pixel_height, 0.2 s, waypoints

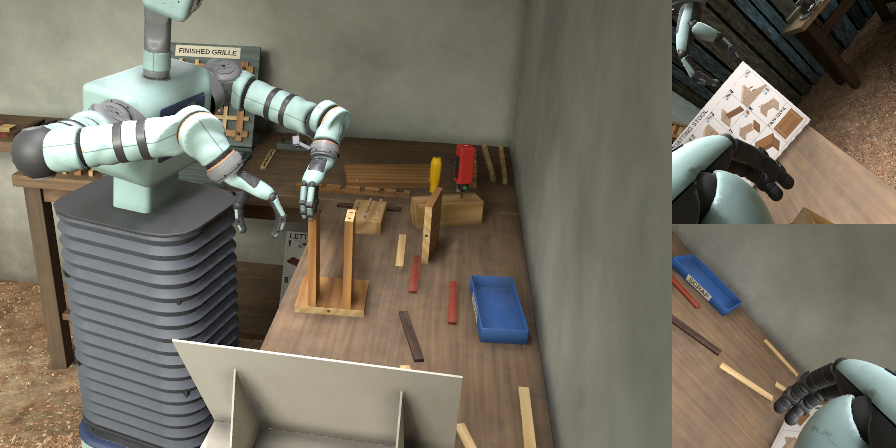R -126 570 1242, 0 100 0, 99 0 -15, 45, tips 13 10 104, 18 68 106, 4 68 105. L -42 647 1501, -2 99 -10, 23 10 97, 41, tips 12 -14 104, 18 -68 105, 3 -68 105. Base. Camera 893, 1 41 91, 100 -2 0

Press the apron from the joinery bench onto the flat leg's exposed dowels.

R259228321500500500499i500500500m500500500 L311204259498500501492t501495500i500508500m500508500 B500500500
